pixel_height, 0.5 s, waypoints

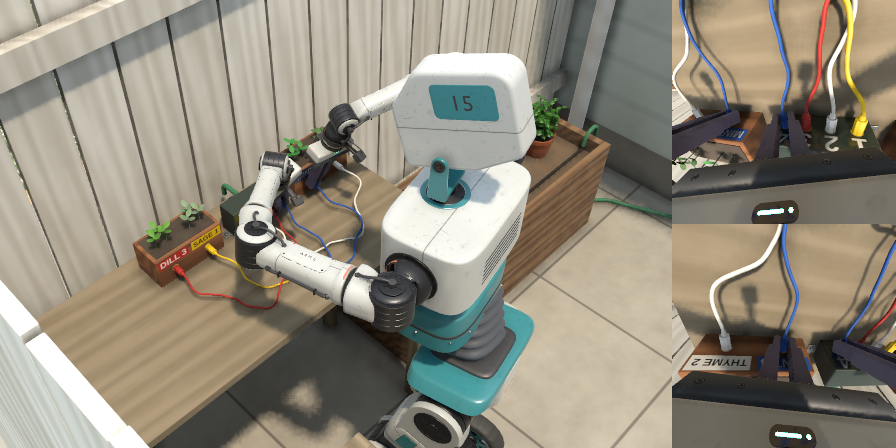R -87 1464 1596, -33 94 14, -71 -15 -69, 14. L -171 1465 1514, -2 90 43, -69 30 -66, 14. Base. Camera 1511, -1 71 70, 100 2 0

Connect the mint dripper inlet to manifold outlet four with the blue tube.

R313181047500500500512 L281203047500500500512 B500500500
